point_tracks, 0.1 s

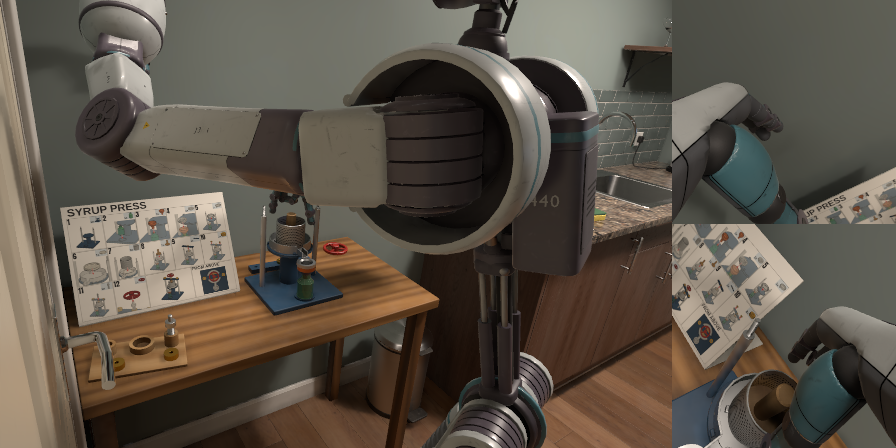R -130 -31 1312, -9 92 38, -88 -25 40, 77, tips 22 -9 153, 21 123 154, 8 54 93. L -472 -375 1070, -8 93 36, 56 34 -75, 119, tips 21 14 152, 30 -130 154, 6 -130 154. Base. Camera 705, 8 -93 -37
0: (292.6, 172.5, 1.266)
1: (304.5, 216.4, 1.292)
2: (276.4, 208.2, 1.331)
3: (0.022, -0.009, 0.153)
4: (0.021, 0.123, 0.154)
5: (0.008, 0.054, 0.093)
10: (132.2, 9.3, 1.026)
11: (143.3, 67.4, 1.017)
12: (129.8, 62.6, 1.122)
13: (0.021, 0.014, 0.152)
14: (0.030, -0.130, 0.154)
15: (0.006, -0.130, 0.154)
base: (0.000, 0.000, 0.000)

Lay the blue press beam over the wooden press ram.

0: (290.9, 163.1, 1.266)
1: (301.0, 206.4, 1.296)
2: (276.4, 200.0, 1.327)
3: (0.022, 0.003, 0.153)
4: (0.022, 0.115, 0.155)
10: (132.0, 9.3, 1.026)
11: (143.2, 67.4, 1.017)
12: (129.7, 62.6, 1.122)
13: (0.021, 0.013, 0.152)
